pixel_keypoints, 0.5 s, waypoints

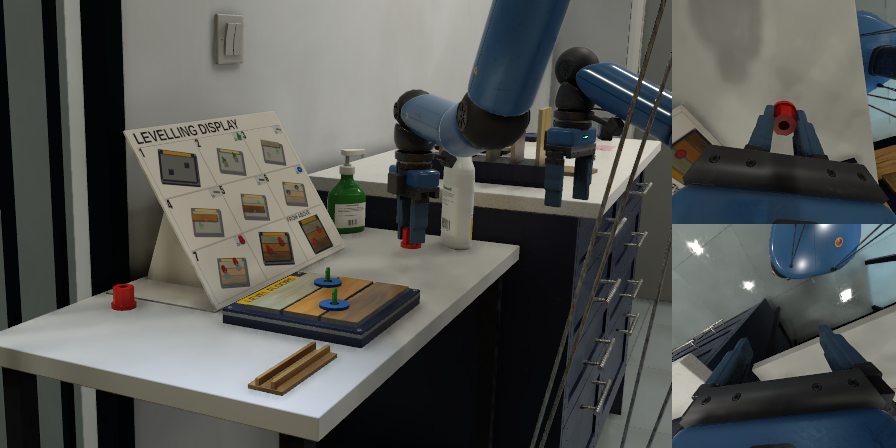R 411 -50 1530, -2 98 21, -67 14 -73, 94. L 136 19 1558, -2 98 22, 48 20 -85, 29. Base. Camera 1290, 2 -98 -21

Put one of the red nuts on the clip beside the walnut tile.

R734357500743452500713463500 L543416384552527392528523379 B500500500
